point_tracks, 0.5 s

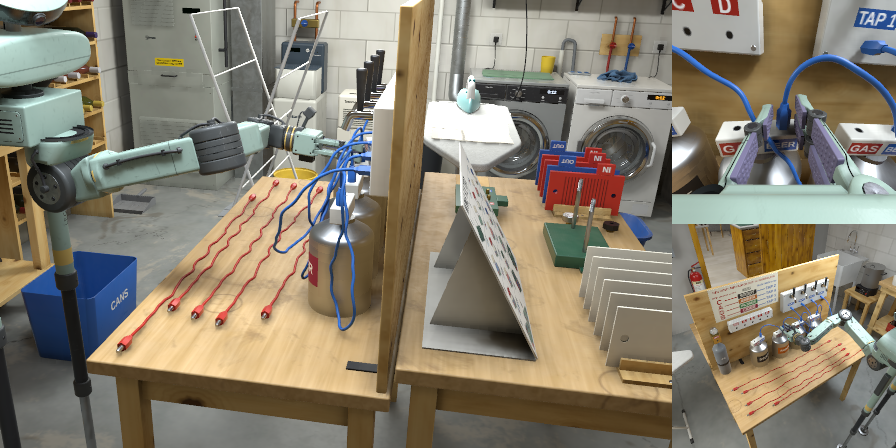R 49 -177 1573, 97 19 -12, -17 29 -94, 28. Base. Camera 1458, 3 -93 -36
0: (307.1, 140.9, 1.588)
1: (356.6, 148.0, 1.596)
2: (353.7, 151.6, 1.551)
base: (0.000, 0.000, 0.000)

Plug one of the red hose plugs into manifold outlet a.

0: (279.3, 118.3, 1.586)
1: (323.9, 140.7, 1.610)
2: (319.6, 146.0, 1.567)
